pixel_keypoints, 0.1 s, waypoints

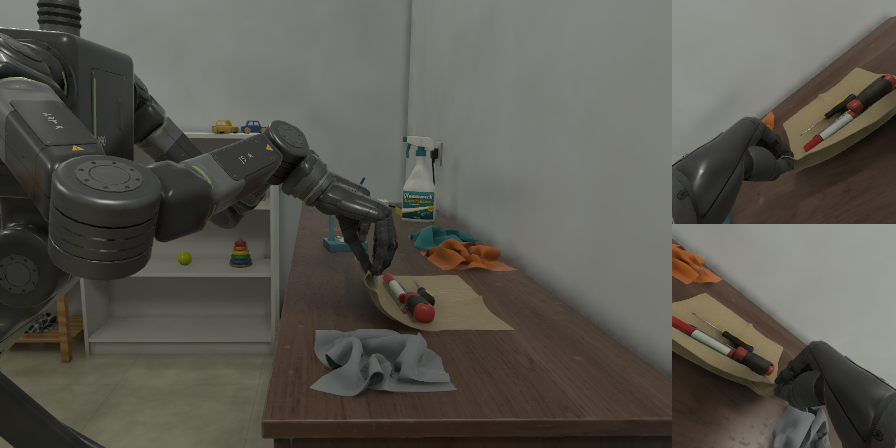R 58 61 826, 20 96 19, 98 -21 0, 0, tips 14 38 126, 20 51 126, 3 51 126, -13 47 121, -28 49 109. L 42 23 1062, 20 96 18, -98 20 0, 0, tips 15 -41 125, 21 -54 126, 3 -48 126, -13 -47 122, -27 -49 110. Base. Camera 1108, 1 -98 -18

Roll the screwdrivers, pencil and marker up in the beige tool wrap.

R506460503515576503528572503t503525490i500487495m501495497r500500500l500500500 L493440502503530503513526502t501477491i498515494m501507496r500499500l500500500 B500500500
